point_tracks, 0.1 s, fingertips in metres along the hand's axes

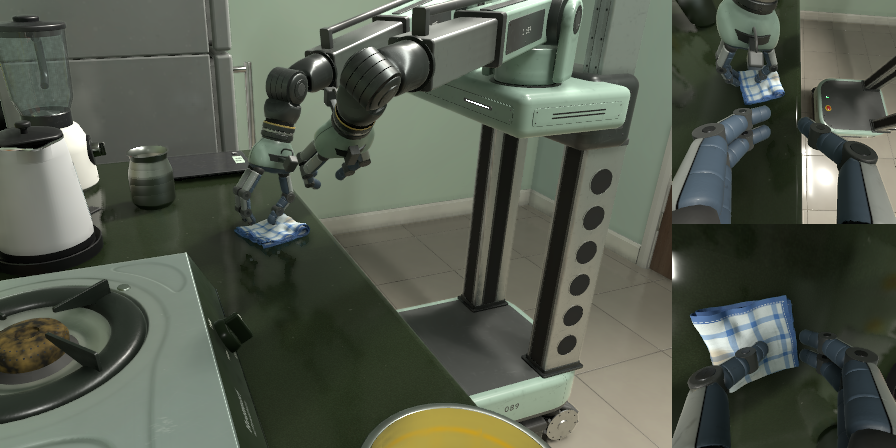R -142 -16 1054, -22 95 20, -79 -5 -61, 33, tips 0 -26 145, 12 24 147, -12 24 147. L -13 -81 916, -23 42 88, 94 -14 31, 28, tips 0 23 145, 12 -22 146, -12 -22 146. Camera 462, 0 -91 -41
0: (272.5, 152.7, 1.030)
1: (272.0, 215.6, 1.071)
2: (247.7, 213.9, 1.038)
3 thumb: (0.000, -0.026, 0.145)
4 index: (0.012, 0.024, 0.147)
5 middle: (-0.012, 0.024, 0.147)
10: (345.2, 133.1, 0.811)
11: (340.9, 172.1, 0.924)
12: (313.2, 175.5, 0.909)
13 thumb: (0.000, 0.023, 0.145)
14 index: (0.012, -0.022, 0.146)
15 middle: (-0.012, -0.022, 0.146)

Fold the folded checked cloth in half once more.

0: (272.6, 148.3, 1.032)
1: (272.1, 211.2, 1.073)
2: (247.9, 209.4, 1.040)
4 index: (0.012, 0.025, 0.146)
10: (343.2, 134.0, 0.810)
11: (339.1, 172.9, 0.923)
12: (311.4, 176.3, 0.908)
13 thumb: (0.000, 0.024, 0.145)
